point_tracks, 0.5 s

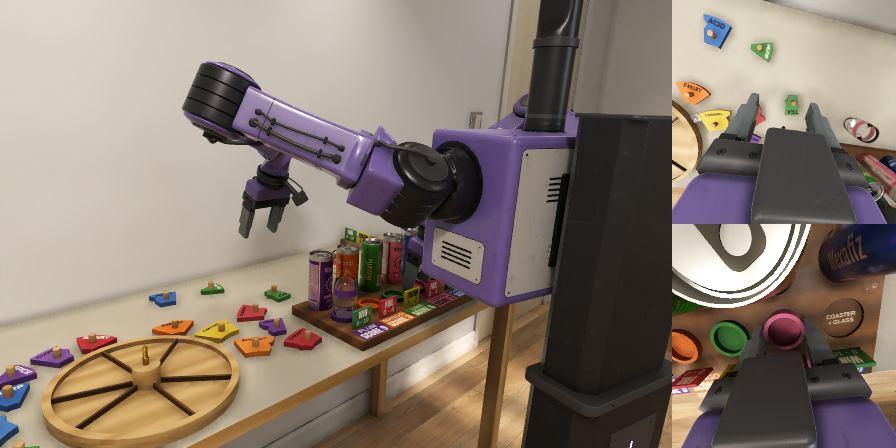R 199 144 1191, -20 90 40, 72 -14 68, 55. L -179 10 1112, -29 82 49, 72 -15 68, 68. Base. Camera 466, 4 -97 -25
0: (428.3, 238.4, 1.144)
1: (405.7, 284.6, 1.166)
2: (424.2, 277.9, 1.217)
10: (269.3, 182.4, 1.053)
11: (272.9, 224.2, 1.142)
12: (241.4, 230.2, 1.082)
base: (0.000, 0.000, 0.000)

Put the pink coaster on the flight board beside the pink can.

0: (421.9, 237.6, 1.157)
1: (405.9, 286.3, 1.170)
2: (423.0, 279.9, 1.216)
